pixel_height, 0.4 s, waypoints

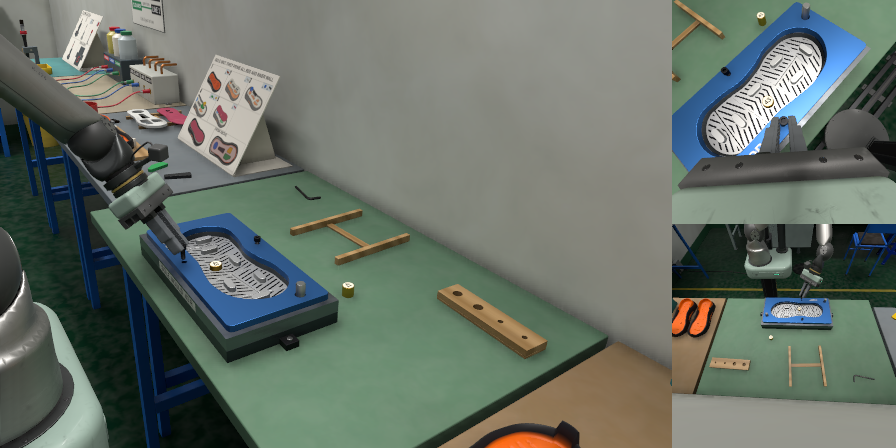R -257 446 864, 58 81 -8, -15 1 -99, 12. Base. Camera 538, 2 42 91, 100 -4 0

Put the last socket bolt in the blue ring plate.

R177246085500500501489
